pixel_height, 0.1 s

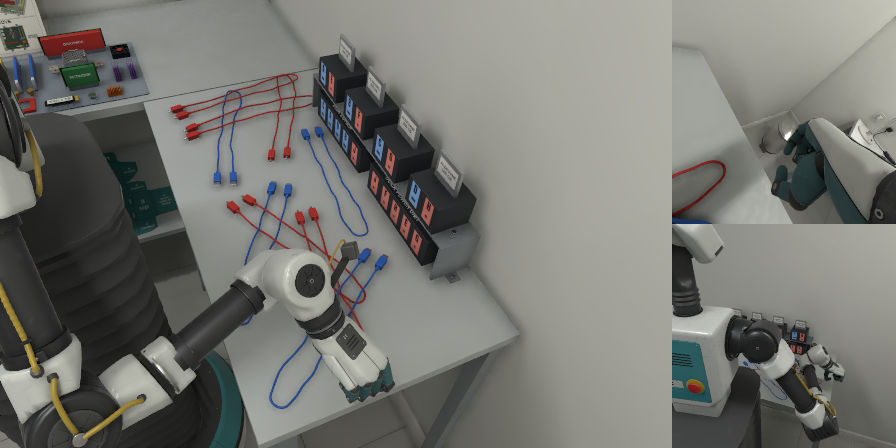R 78 750 345, 2 100 -2, 81 -3 -58, 8, tips 17 30 106, 18 63 108, 6 43 74, -10 41 66, -21 39 60. Base. Camera 825, 4 75 66, 100 -6 0

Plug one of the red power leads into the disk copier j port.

R358379075t500500500i500500500m500501500r500500500l501500500 B512551562
